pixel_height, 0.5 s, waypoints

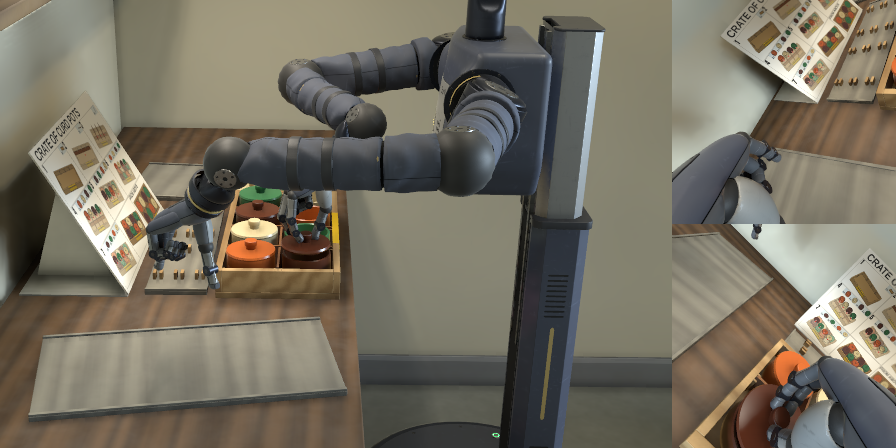R -38 659 1619, 0 100 0, -98 0 -19, 14, tips 15 33 125, 25 61 125, 6 63 125, -10 42 56, -22 42 51. L -213 611 1337, 0 100 0, 83 0 -56, 66, tips 15 9 124, 15 -102 125, 6 -44 74, -10 -40 66, -21 -39 60. Base. Camera 762, 1 37 93, 100 -2 0

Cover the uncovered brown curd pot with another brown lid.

R306240088499500501486t502520493i498489497m500492497r500500500l500499501 L185270151500500500501t500501500i500500500m500500500r500500500l500500499 B500500500
